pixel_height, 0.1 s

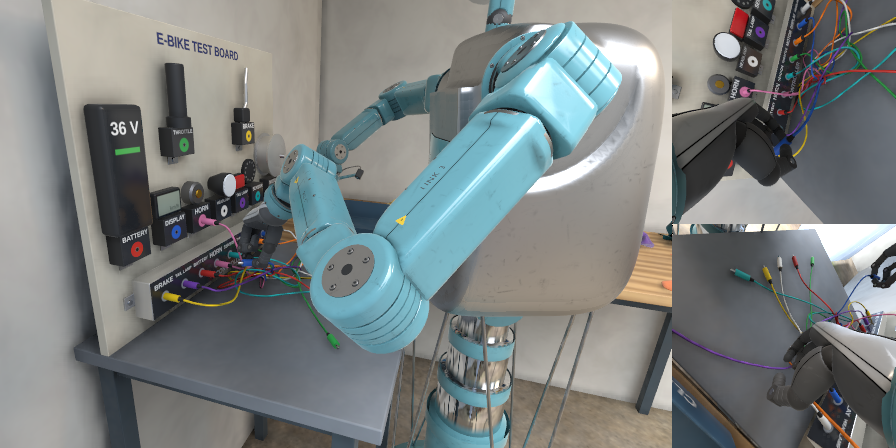R -22 348 1028, -9 94 32, -15 31 -94, 12, tips 17 28 106, 17 66 108, 6 43 74. L -145 294 648, -25 94 -22, 64 0 -77, 0, tips 17 -36 106, 19 -56 109, 6 -44 63. Base. Camera 429, 1 30 95, 100 -4 0

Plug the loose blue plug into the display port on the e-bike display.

R322231080500500500501t501500500i500500500m500501499 L243260145498519503500t504478485i505523482m500500500 B500500500
